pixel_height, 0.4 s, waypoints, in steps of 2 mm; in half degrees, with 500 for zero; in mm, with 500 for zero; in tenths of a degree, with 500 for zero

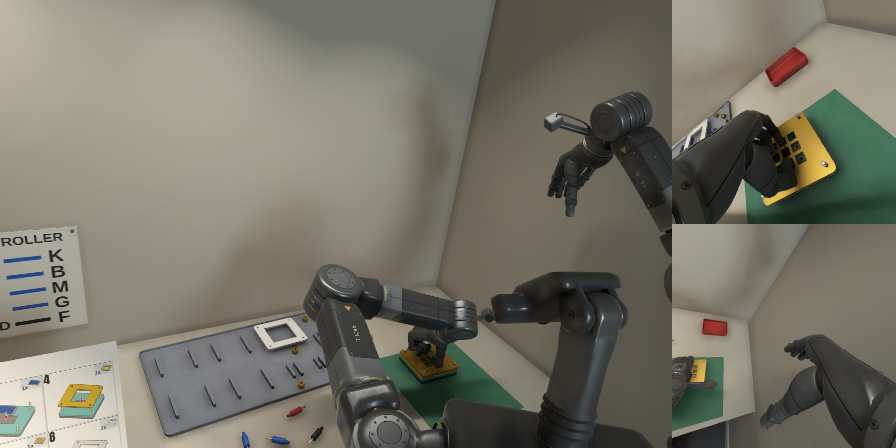R 499 305 945, 0 100 0, 14 0 99, 96, tips 15 -12 123, 21 106 124, 4 106 125, -13 107 122, -28 104 102. L 313 773 997, 6 100 2, 43 0 -90, 13, tips 17 -27 106, 18 -67 108, 6 -43 72, -10 -40 62, -21 -39 56. Base. Camera 1599, 4 39 92, 99 -10 0

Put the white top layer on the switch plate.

R561200647 L430347431497500508501t500500500i500500500m500500502r500500504l500500503 B500500500
